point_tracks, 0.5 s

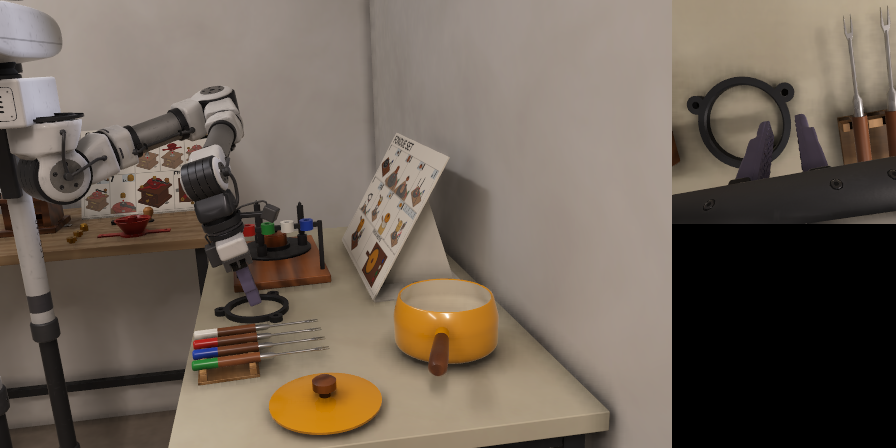R -147 125 1107, 32 90 30, 22 24 -95, 25. Base. Camera 445, -6 -97 -25
0: (226.5, 233.2, 1.071)
1: (250.6, 289.4, 1.129)
2: (253.0, 298.1, 1.086)
base: (0.000, 0.000, 0.000)

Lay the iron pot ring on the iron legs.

0: (233.5, 253.9, 1.081)
1: (257.2, 308.6, 1.138)
2: (259.6, 318.1, 1.096)
